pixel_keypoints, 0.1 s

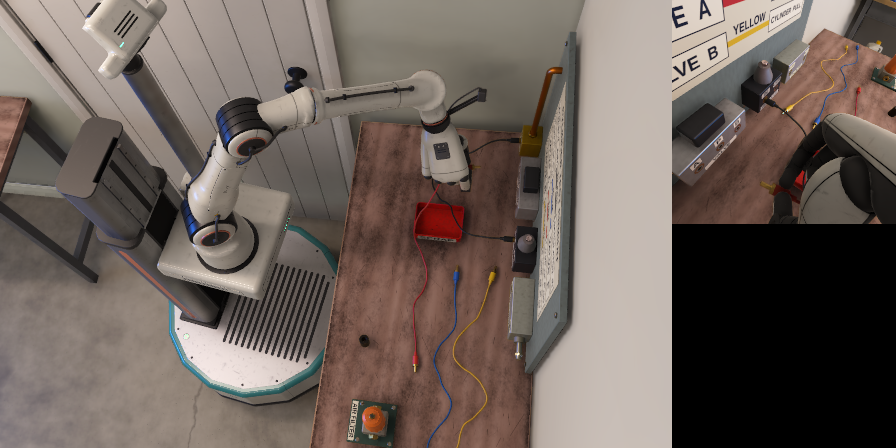R 326 -138 1774, 40 10 91, 4 99 -13, 0, tips 24 52 155, 26 79 157, 9 64 89, -14 61 79, -31 59 72. Base. Camera 1739, -11 -39 -92

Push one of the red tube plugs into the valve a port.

R620397521636407516636423515t503520489i504480488m500500500r499500500l501500501 B500500500
